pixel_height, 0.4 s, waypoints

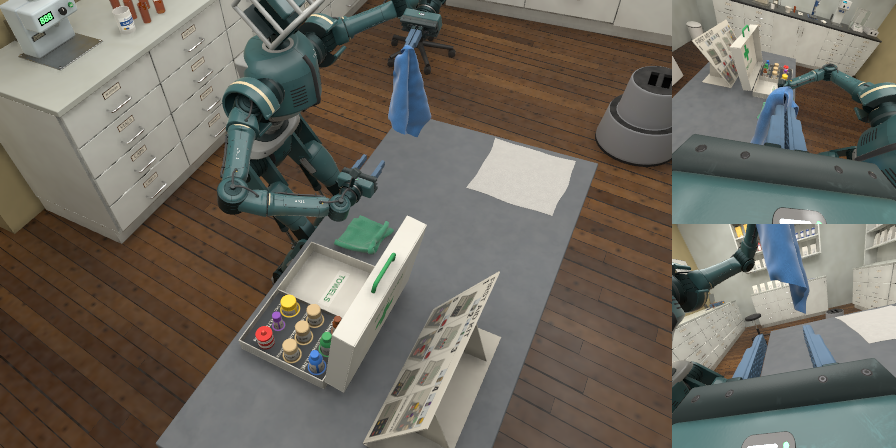R 24 1163 1301, 51 -4 86, 86 0 -51, 52. L 142 888 1471, -46 37 -81, -87 1 50, 2. Base. Camera 1343, -6 74 67, 100 8 0

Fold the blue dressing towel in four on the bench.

R372156190526500484500 L407043470500500500499 B500500500
